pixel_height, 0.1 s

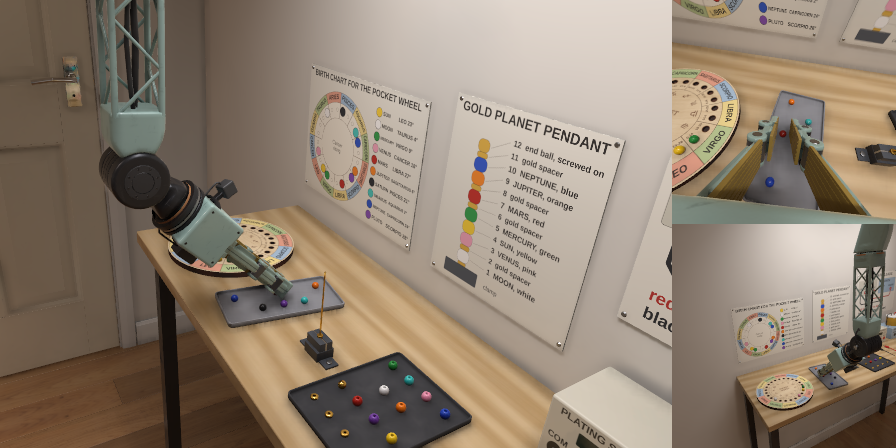R -72 529 906, 60 71 38, 54 0 -84, 23. Base. Camera 564, 3 41 91, 100 -8 0

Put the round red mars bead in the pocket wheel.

R274280035500499500487
